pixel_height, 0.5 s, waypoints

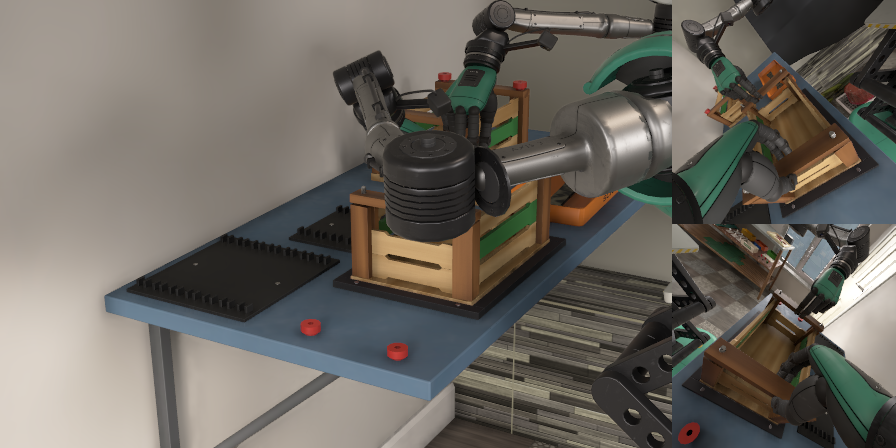R 210 523 1717, 4 100 -3, -53 -1 -85, 25, tips 15 27 124, 23 66 125, 7 66 125, -10 43 56, -22 42 50. L 96 522 1499, 0 100 -1, -54 -1 -84, 25, tips 15 -25 124, 23 -65 125, 6 -65 125, -10 -42 56, -22 -42 51. Base. Camera 667, -1 35 94, 100 3 0

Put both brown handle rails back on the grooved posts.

R476154140500500500485t501517496i499492498m500493498r500499500l501500500 L414200143500500500485t501483495i499509498m500508498r500500500l500500500 B500500500
